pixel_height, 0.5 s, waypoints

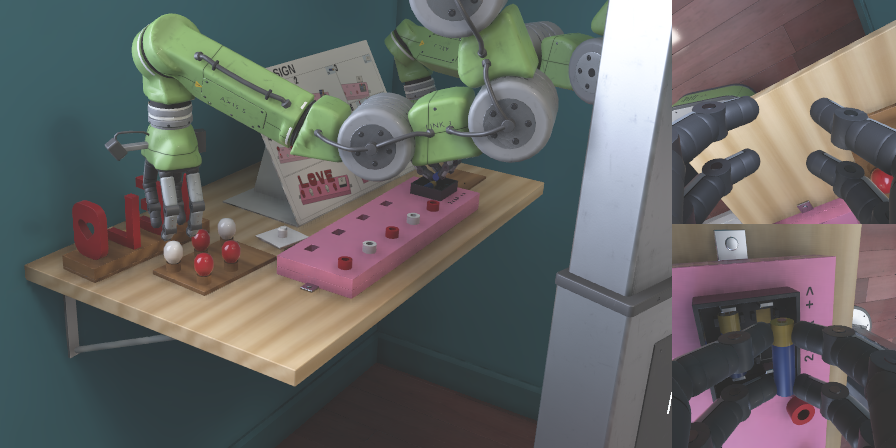R 229 648 1778, 29 94 -19, 78 -35 -52, 8, tips 18 -12 146, 18 12 146, -18 12 146, -18 -12 146. L -211 556 1266, 0 100 0, -46 0 89, 30, tips 18 23 147, 18 -23 147, -18 -23 147, -18 23 147. Base. Camera 732, 2 40 92, 100 -4 0

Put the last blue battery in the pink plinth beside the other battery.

R439176070500500500492t500509496i500486494m500486494r500514494 L173222176500500500501t500500500i500500500m500500500r500500500 B500500500
